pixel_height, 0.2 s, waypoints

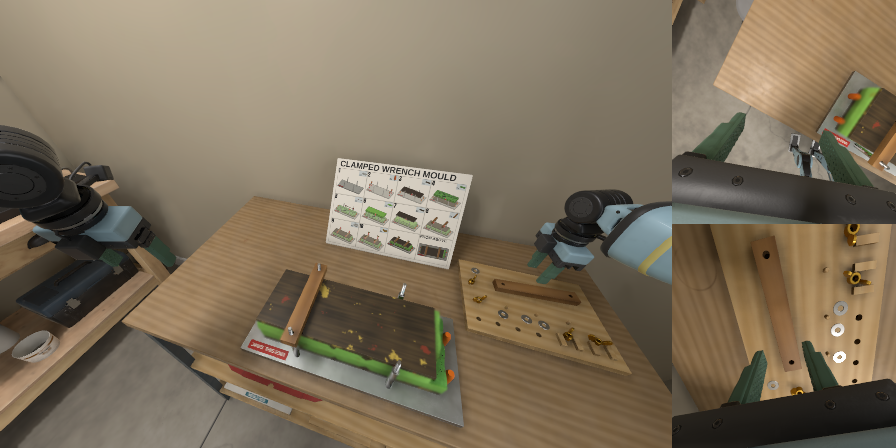R 535 477 373, 0 100 -1, -22 -1 -98, 44. L -358 314 274, -1 98 21, 100 1 0, 90. Base. Head 0 40. Camera 583, 0 64 77, 100 0 0

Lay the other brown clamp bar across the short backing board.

R529280067500500500500 L140258269 B500500500
